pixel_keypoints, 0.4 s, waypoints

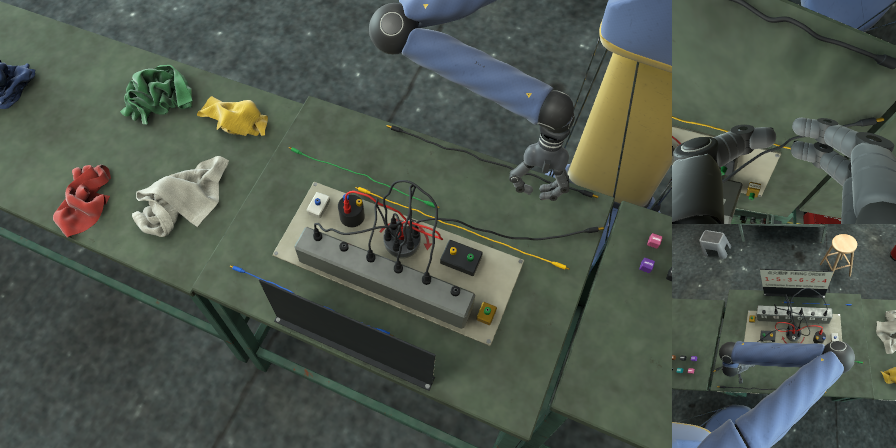R 549 -85 1871, 1 68 74, 98 15 -15, 18, tips 0 -21 159, 15 19 160, -15 19 160. Base. Camera 2623, -9 -47 -88

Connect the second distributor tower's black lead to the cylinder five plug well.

R725422492710468493721460500t500500500i500501500m500500499 B500500500
